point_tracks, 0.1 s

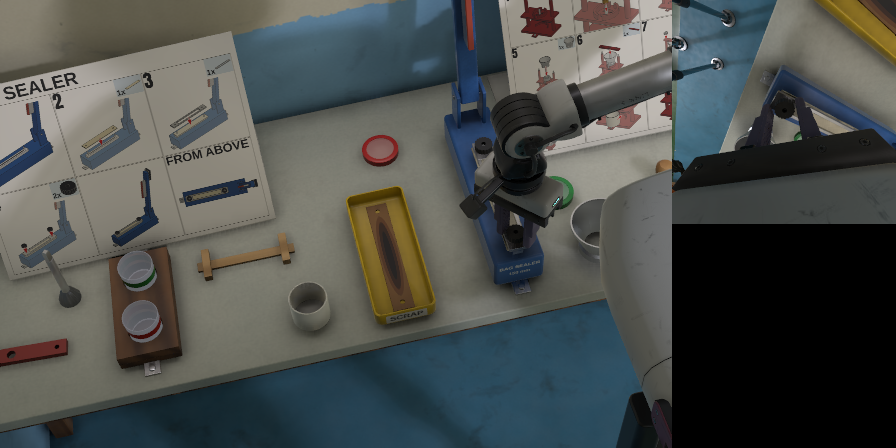R 253 10 1573, 10 59 80, -79 -44 42, 32. Camera 1384, -10 -59 -80
0: (517.9, 176.6, 1.477)
1: (531.4, 238.3, 1.562)
2: (499.5, 222.1, 1.584)

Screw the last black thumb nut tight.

0: (518.5, 176.7, 1.477)
1: (534.2, 231.2, 1.569)
2: (496.8, 229.1, 1.577)
